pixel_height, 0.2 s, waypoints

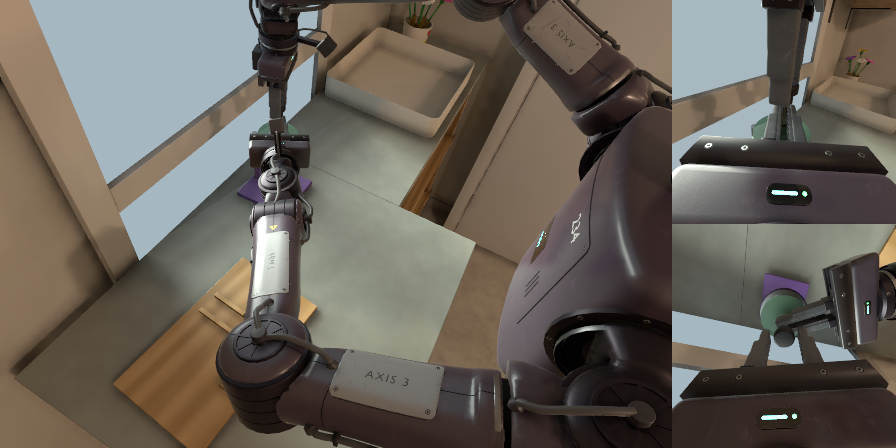R -54 512 710, 0 100 -1, -16 -1 -99, 38. L -53 551 707, -11 9 99, 99 0 11, 7. Base. Camera 757, 9 77 63, 99 -12 0

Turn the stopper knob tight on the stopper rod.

R277105244500447501500 L277122205500500500493 B500500500
